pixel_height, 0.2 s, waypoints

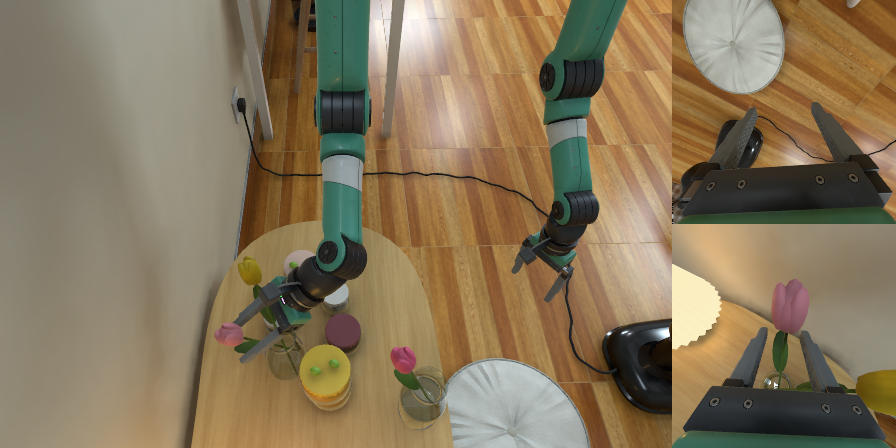R -176 761 297, -71 63 -30, -46 -10 88, 48. L 420 925 495, -2 100 -9, -58 6 81, 80. Base. Camera 991, -2 81 58, 100 2 0

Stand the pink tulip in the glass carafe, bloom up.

R240341230500500499460 L532281066
